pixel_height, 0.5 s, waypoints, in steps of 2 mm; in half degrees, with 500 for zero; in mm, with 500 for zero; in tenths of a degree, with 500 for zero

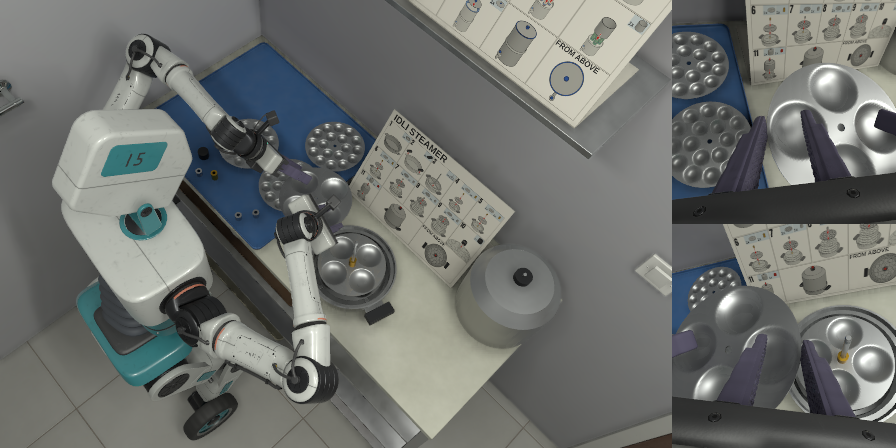R 71 1306 702, 34 78 53, 51 32 -80, 39. L -8 1308 829, 62 77 10, 53 -32 -79, 39. Base. Camera 2394, 5 88 46, 100 -6 0

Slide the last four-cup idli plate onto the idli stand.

R330215544502499501499 L301175544498502498499 B487501457
